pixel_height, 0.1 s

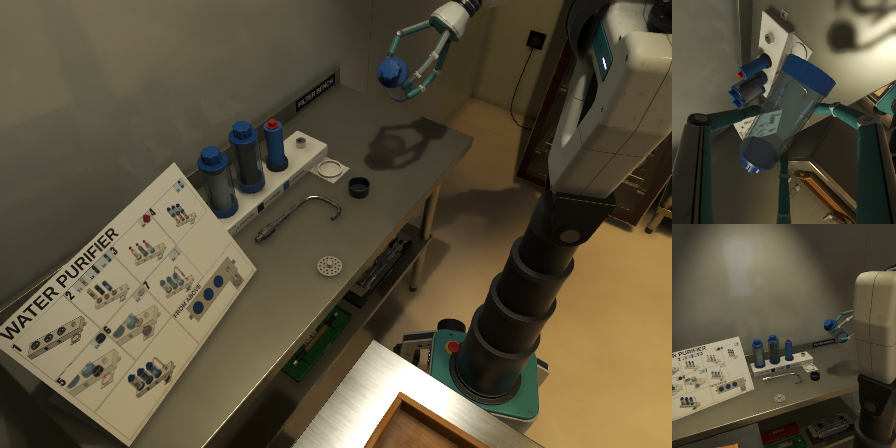R 146 608 987, -65 64 -42, 72 34 -60, 87, tips 0 -46 200, 45 27 199, -46 26 200. Base. Camera 884, 0 74 67, 100 0 0

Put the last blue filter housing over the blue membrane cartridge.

R383069310476523508485t500523497i491483498m508484499 B500500500
